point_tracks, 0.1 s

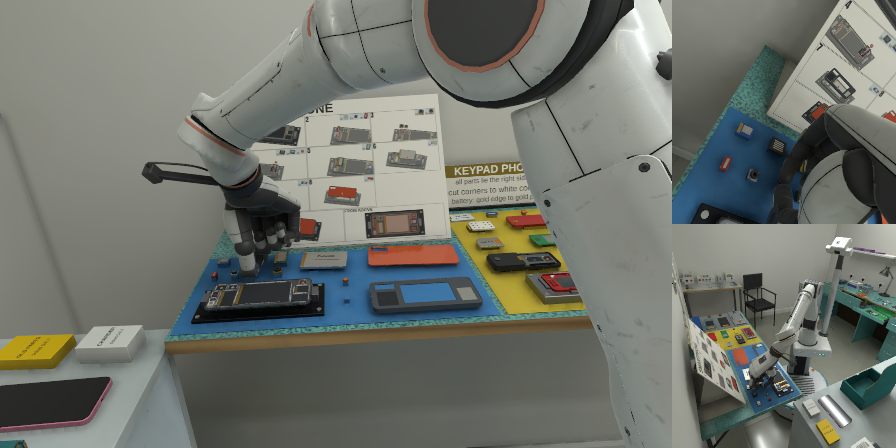R -137 85 764, 6 95 31, 15 -31 94, 0, tips 24 53 154, 27 76 157, 9 61 101, -14 57 90, -30 56 81. Camera 378, -6 -92 -39
0: (249.5, 205.6, 0.727)
1: (255.6, 273.6, 0.755)
2: (259.2, 268.9, 0.773)
3: (0.024, 0.053, 0.154)
4: (0.027, 0.076, 0.157)
5: (0.009, 0.061, 0.101)
6: (-0.014, 0.057, 0.090)
7: (-0.030, 0.056, 0.081)

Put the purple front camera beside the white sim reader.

0: (248.9, 199.8, 0.724)
1: (255.1, 268.3, 0.751)
2: (258.8, 263.6, 0.771)
3: (0.025, 0.057, 0.153)
4: (0.027, 0.072, 0.155)
5: (0.009, 0.061, 0.096)
6: (-0.014, 0.057, 0.086)
7: (-0.029, 0.057, 0.078)
